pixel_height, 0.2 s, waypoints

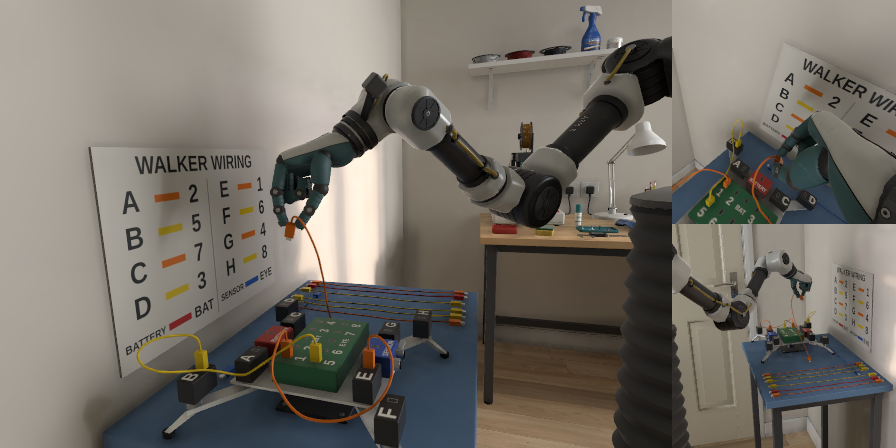R -64 80 548, -21 92 -32, -98 -18 11, 2, tips 15 35 124, 16 59 125, 7 45 64, -10 43 57, -22 41 52. Base. Camera 324, -1 16 99, 100 4 0

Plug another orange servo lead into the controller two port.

R297240220487513494498t501508498i501493498m500500500r499501500l501500500 B499500500
